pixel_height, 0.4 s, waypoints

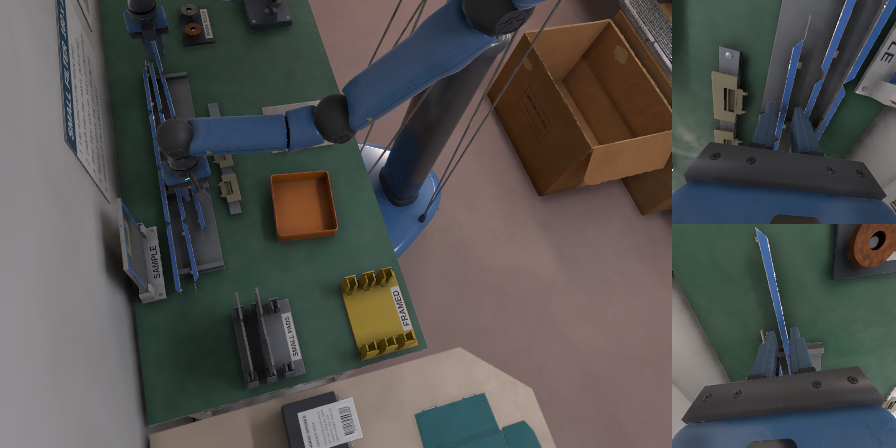R -369 1025 956, 1 100 0, 94 -1 33, 19. L -219 1028 535, 0 100 0, -94 0 -35, 24. Base. Camera 1082, 11 90 41, 99 -12 0

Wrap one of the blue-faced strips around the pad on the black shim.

R155051053500500501500 L192193048500500501500 B500500500
